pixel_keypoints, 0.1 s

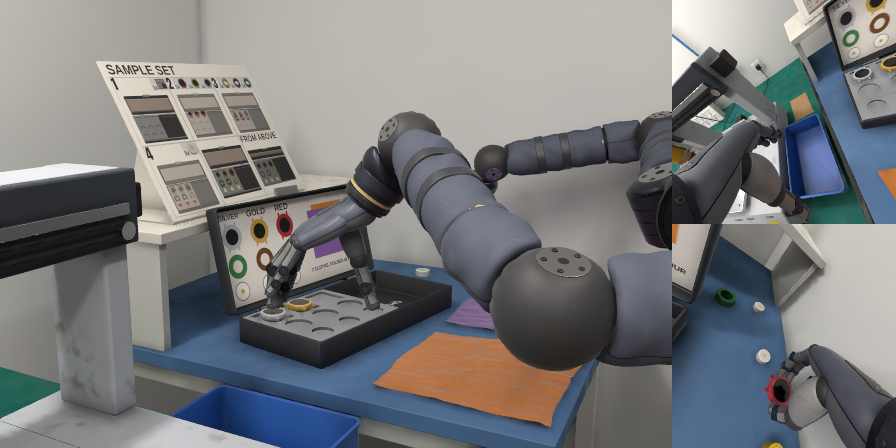R 260 52 1526, 8 97 25, -51 -18 84, 37, tips 15 20 124, 23 72 125, 6 72 125, -10 43 56, -22 42 51. L -13 92 878, 1 98 20, 97 4 -22, 96, tips 15 12 123, 21 -106 124, 4 -106 125, -13 -107 122, -28 -104 102. Base. Camera 432, 0 -98 -20

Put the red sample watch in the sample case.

R610448485620532491605527481t501510498i500494499m500494499r500500500l501499501 L488468500 B500500500
